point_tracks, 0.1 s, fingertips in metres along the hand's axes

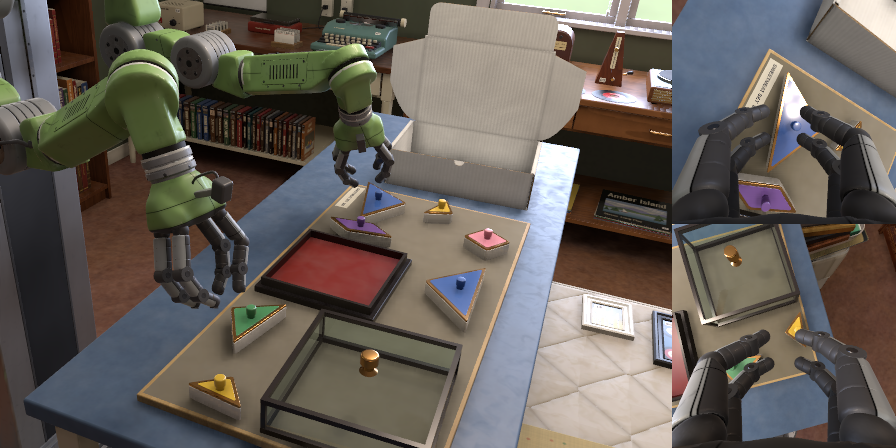R -149 82 830, 29 93 21, -59 35 -73, 27, tips 18 -23 146, 18 20 146, -18 20 146, -18 -20 146. L 58 -102 1341, 14 63 76, 98 -17 -4, 33, tips 18 25 147, 18 -24 147, -18 -24 147, -18 24 147. Base. Camera 620, 6 -88 -46
0: (180.6, 198.0, 0.804)
1: (227.1, 282.1, 0.847)
2: (199.7, 298.1, 0.813)
3 thumb: (0.018, -0.023, 0.146)
4 index: (0.018, 0.020, 0.146)
5 middle: (-0.018, 0.020, 0.146)
6 ring: (-0.018, -0.020, 0.146)
10: (357.2, 127.0, 1.250)
11: (377.4, 169.4, 1.340)
12: (351.1, 174.1, 1.342)
13 thumb: (0.018, 0.025, 0.147)
14 index: (0.018, -0.024, 0.147)
15 middle: (-0.018, -0.024, 0.147)
16 ring: (-0.018, 0.024, 0.147)
base: (0.000, 0.000, 0.000)

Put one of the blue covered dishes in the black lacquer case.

0: (177.7, 198.7, 0.799)
1: (227.3, 282.6, 0.842)
2: (194.8, 300.9, 0.803)
3 thumb: (0.018, -0.025, 0.147)
4 index: (0.018, 0.025, 0.147)
5 middle: (-0.018, 0.025, 0.147)
6 ring: (-0.018, -0.025, 0.147)
10: (367.2, 128.2, 1.253)
11: (388.5, 171.6, 1.339)
12: (362.2, 170.2, 1.354)
14 index: (0.018, -0.025, 0.147)
15 middle: (-0.018, -0.025, 0.147)
16 ring: (-0.018, 0.025, 0.147)
